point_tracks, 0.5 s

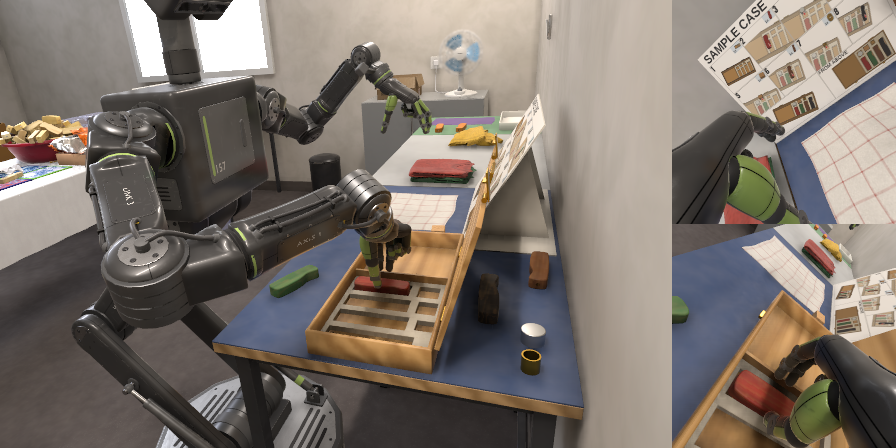R 81 87 830, 13 88 45, 32 -47 83, 37, tips 15 21 124, 24 73 126, 6 73 125, -10 41 64, -22 40 57. L 188 -259 1260, 8 92 37, -93 -6 35, 96, tips 15 12 123, 23 -106 124, 6 -106 125, -10 -40 67, -21 -39 60. Base. Camera 446, -9 -92 -37
0: (374.0, 211.7, 0.776)
1: (376.0, 280.1, 0.807)
2: (383.5, 262.7, 0.854)
3: (0.015, 0.021, 0.124)
4: (0.024, 0.073, 0.126)
5: (0.006, 0.073, 0.125)
6: (-0.010, 0.041, 0.064)
7: (-0.022, 0.040, 0.057)
10: (402.4, 82.8, 1.215)
11: (383.2, 128.6, 1.280)
12: (424.9, 128.0, 1.239)
13: (0.015, 0.012, 0.123)
14: (0.023, -0.106, 0.124)
15: (0.006, -0.106, 0.125)
16: (-0.010, -0.040, 0.067)
17: (-0.021, -0.039, 0.060)
base: (0.000, 0.000, 0.000)

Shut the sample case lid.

0: (390.4, 160.8, 0.734)
1: (389.0, 234.5, 0.770)
2: (408.1, 218.6, 0.807)
3: (0.015, 0.019, 0.124)
4: (0.024, 0.075, 0.126)
5: (0.006, 0.074, 0.125)
6: (-0.010, 0.040, 0.066)
7: (-0.022, 0.040, 0.058)
10: (402.4, 82.8, 1.215)
11: (383.2, 128.6, 1.280)
12: (425.0, 127.9, 1.239)
16: (-0.010, -0.040, 0.066)
